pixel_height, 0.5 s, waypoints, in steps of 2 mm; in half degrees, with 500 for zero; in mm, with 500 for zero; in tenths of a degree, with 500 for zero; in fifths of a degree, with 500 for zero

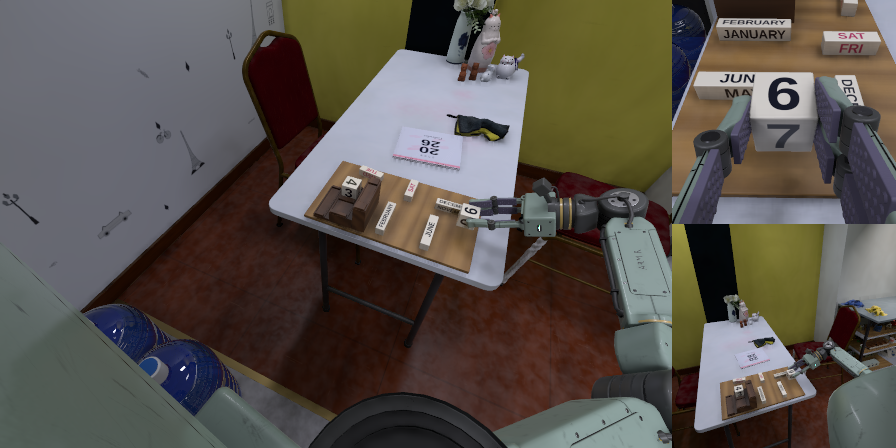R 323 526 487, -83 43 37, 41 0 91, 39. Base. Head 33 49. Camera 1326, 0 75 66, 100 0 0

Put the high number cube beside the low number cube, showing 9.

R422182437472500438492 B500500500 E501500
